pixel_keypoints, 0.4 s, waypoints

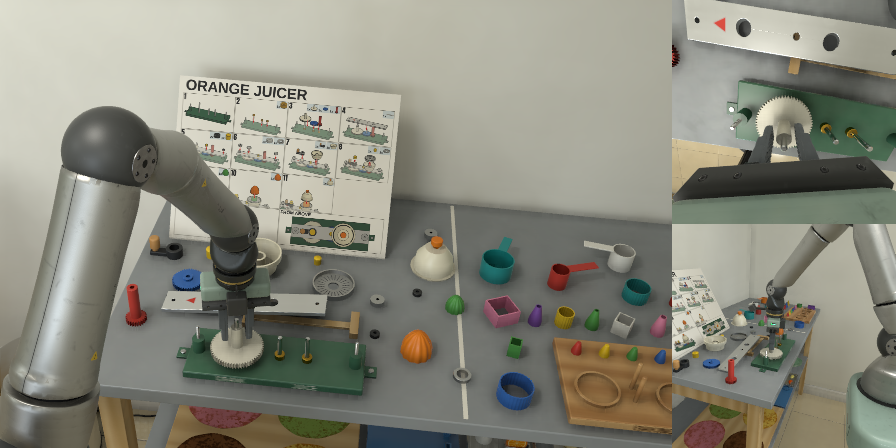R -171 184 1296, -6 81 59, 98 -6 18, 29. Base. Camera 990, 5 -81 -59

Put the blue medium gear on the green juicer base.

R399569493386651494415647493 B500499500
